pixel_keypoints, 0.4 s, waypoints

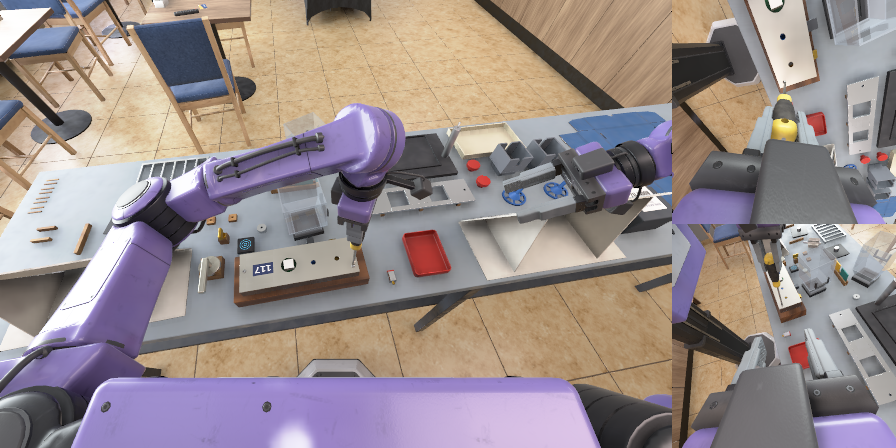R 315 -42 454, -82 31 48, 0 -84 54, 56. L 42 8 504, 2 54 84, 33 -80 51, 31. Base. Head 0 57. Camera 682, 0 -54 -84

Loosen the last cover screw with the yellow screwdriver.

R771420500689490500672438500 L525450512516496506526522516 B500500500 E500500
